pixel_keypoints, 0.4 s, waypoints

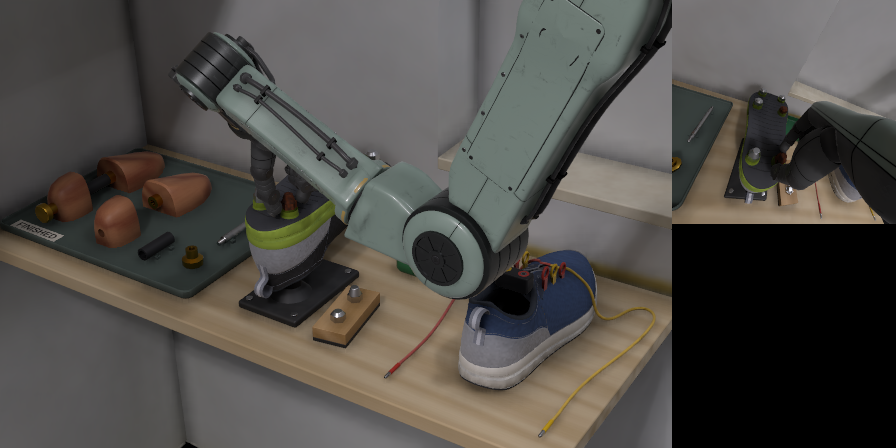R -61 -35 1448, -6 79 61, 80 -32 51, 12, tips 19 34 149, 21 79 150, 8 52 89, -13 48 79. Camera 1647, -4 -87 -49

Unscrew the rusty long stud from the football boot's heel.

R456341500444463501460455499t500506499i500496500m500500500r500500500
